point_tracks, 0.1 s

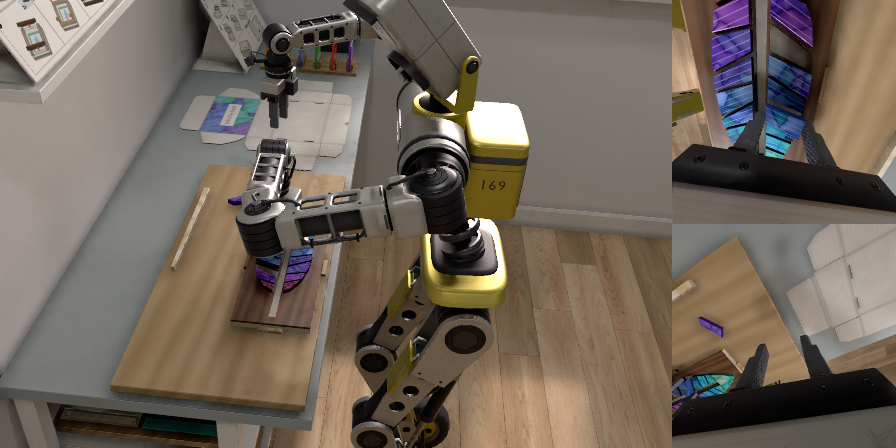R -142 -265 1888, -3 80 60, 34 -55 76, 45. L -137 24 1677, -4 80 60, -97 -18 18, 51. Base. Camera 1097, 3 -80 -60
0: (277.5, 73.0, 1.817)
1: (272.7, 123.1, 1.864)
2: (283.2, 111.4, 1.913)
10: (273.0, 189.3, 1.605)
11: (258.3, 231.1, 1.683)
12: (288.7, 237.0, 1.670)
base: (0.000, 0.000, 0.000)

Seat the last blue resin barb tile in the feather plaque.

0: (277.5, 73.1, 1.816)
1: (272.7, 123.1, 1.864)
2: (283.2, 111.4, 1.913)
10: (272.8, 189.8, 1.607)
11: (258.8, 231.9, 1.684)
12: (288.2, 237.6, 1.671)
